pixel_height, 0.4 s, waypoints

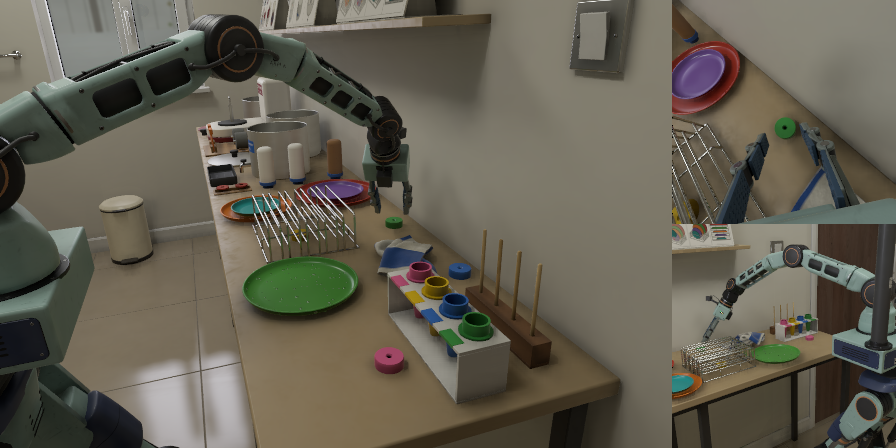R 116 399 1118, 12 84 53, 97 1 -23, 57. Base. Camera 466, -2 37 93, 100 5 0

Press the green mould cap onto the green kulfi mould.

R391204065500500499500 B500500500
